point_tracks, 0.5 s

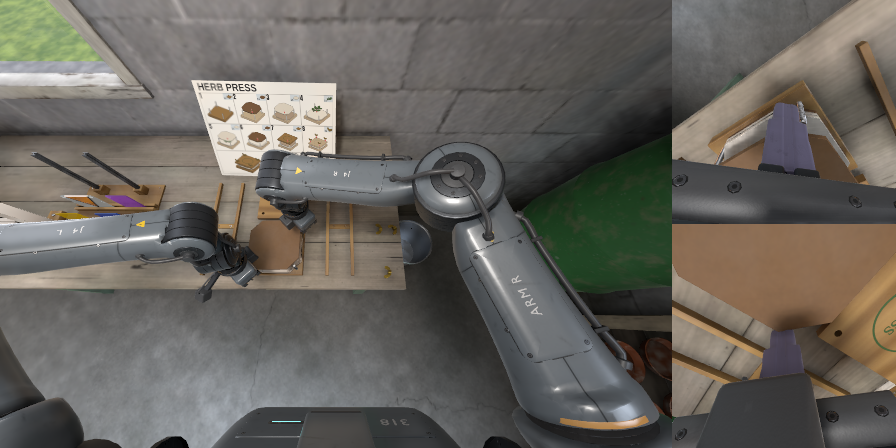R -100 6 686, 1 36 93, -70 -66 26, 0. L -236 133 636, -1 37 93, -71 -66 26, 0. Base. Head 0 69. Camera 728, 0 -37 -93
0: (295.0, 208.3, 0.574)
1: (304.0, 227.1, 0.684)
2: (299.5, 222.7, 0.689)
10: (232.8, 261.6, 0.525)
11: (248.2, 268.3, 0.639)
12: (252.6, 273.4, 0.633)
base: (0.000, 0.000, 0.000)
head: (0.000, 1.197)

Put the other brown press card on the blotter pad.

0: (294.9, 211.7, 0.585)
1: (303.4, 230.0, 0.694)
2: (299.1, 225.6, 0.699)
10: (235.1, 262.3, 0.536)
11: (250.2, 268.4, 0.650)
12: (254.5, 273.4, 0.645)
head: (-0.003, 1.196)
